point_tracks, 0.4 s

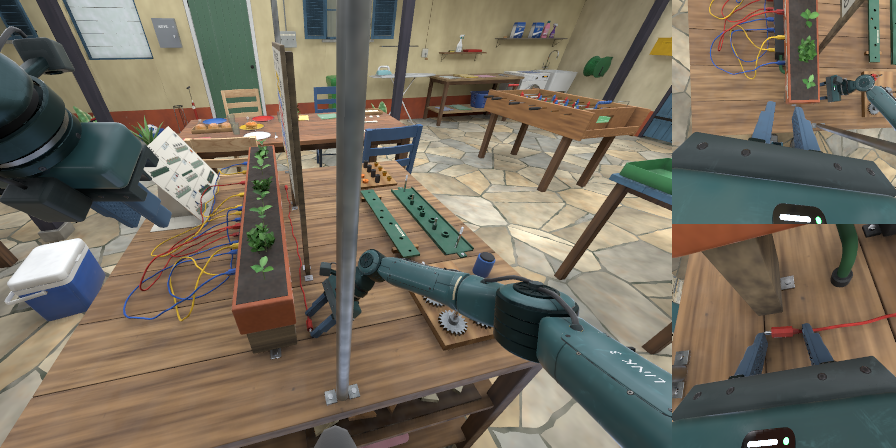R -54 238 640, -68 69 23, -30 -55 78, 50. L -221 -9 304, 0 42 91, 100 0 0, 25. Base. Head 0 35. Camera 580, 0 -82 -58
0: (347.0, 289.6, 0.613)
1: (316.3, 333.6, 0.613)
2: (309.6, 309.4, 0.667)
10: (36.9, 142.8, 0.195)
11: (163.2, 214.8, 0.304)
12: (123.9, 214.8, 0.304)
base: (0.000, 0.000, 0.000)
head: (-0.002, 0.618)

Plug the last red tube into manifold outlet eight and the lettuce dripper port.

0: (346.9, 289.6, 0.613)
1: (316.3, 333.6, 0.613)
2: (309.6, 309.5, 0.667)
10: (37.8, 143.1, 0.196)
11: (163.4, 214.8, 0.305)
12: (124.3, 214.9, 0.305)
